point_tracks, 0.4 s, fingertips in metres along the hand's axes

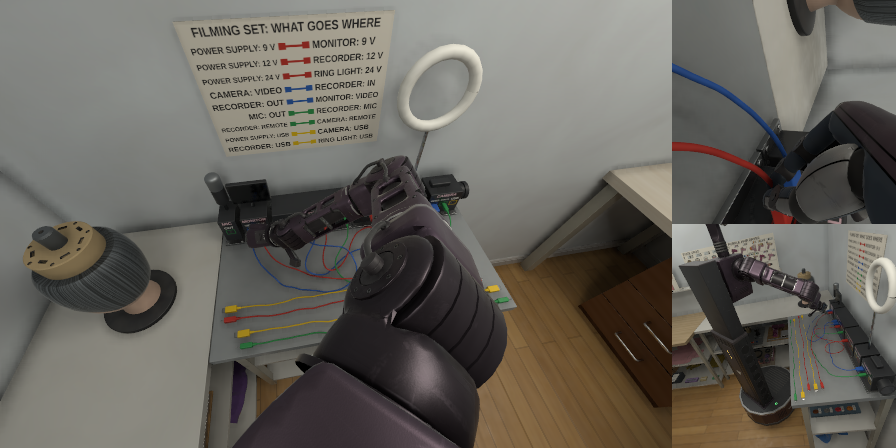R -217 44 779, -14 -2 99, -98 14 -14, 0, tips 10 34 105, 15 44 105, 6 37 55, -8 33 50, -18 33 45. Base. Head -59 52. Camera 698, 0 -61 -79
0: (255.1, 241.5, 0.660)
1: (265.0, 237.5, 0.781)
2: (258.1, 238.5, 0.778)
3 thumb: (0.010, 0.034, 0.105)
4 index: (0.015, 0.044, 0.105)
5 middle: (0.006, 0.037, 0.055)
6 ring: (-0.008, 0.033, 0.050)
7 little: (-0.018, 0.033, 0.045)
base: (0.000, 0.000, 0.000)
head: (-1.038, 0.908)

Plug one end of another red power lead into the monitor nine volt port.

0: (255.1, 237.1, 0.666)
1: (264.9, 233.6, 0.786)
2: (258.1, 234.5, 0.784)
3 thumb: (0.014, 0.049, 0.099)
4 index: (0.016, 0.032, 0.100)
5 middle: (0.006, 0.038, 0.053)
6 ring: (-0.008, 0.034, 0.048)
7 little: (-0.018, 0.035, 0.044)
